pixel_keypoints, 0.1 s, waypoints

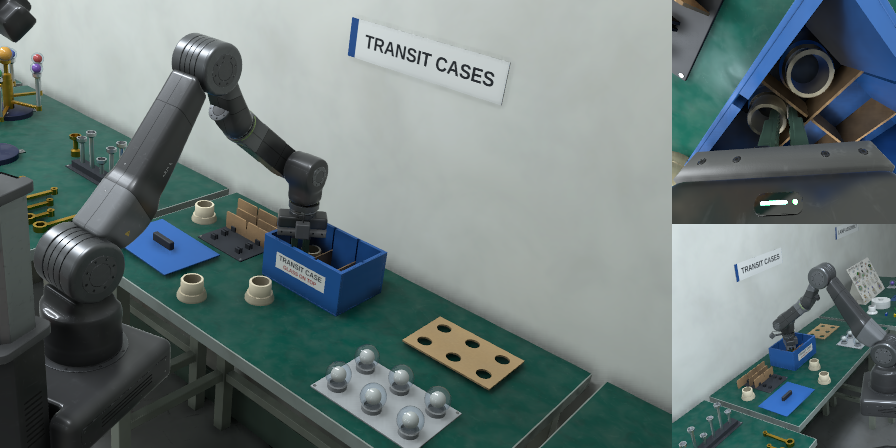R -88 85 1821, -11 90 42, 99 7 11, 12. Base. Camera 1729, 11 -89 -44

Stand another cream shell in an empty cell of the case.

R468455489457526489470527489 B500500500
